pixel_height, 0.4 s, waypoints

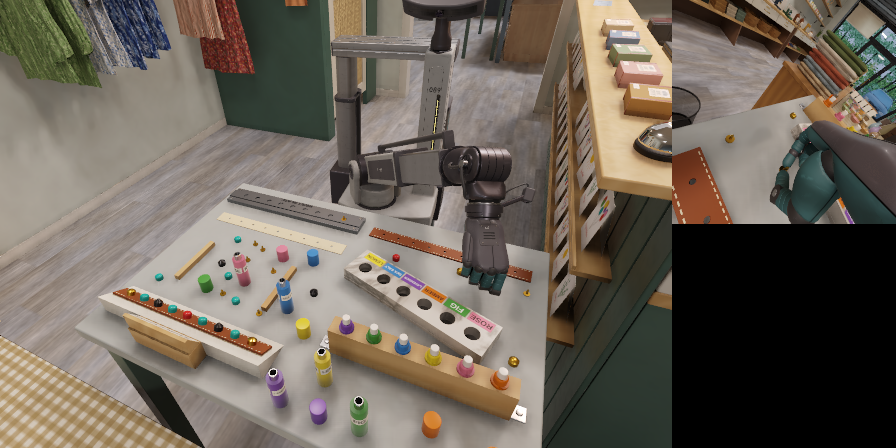R 256 562 501, -3 100 1, -7 1 -100, 0, tips 18 37 104, 19 57 103, 7 33 73, -8 28 67, -17 31 59. Base. Camera 581, -3 62 78, 100 5 0

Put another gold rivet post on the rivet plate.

R435261030501511506500t500503497i501496498m500500499r500500499l501500500 B500500500
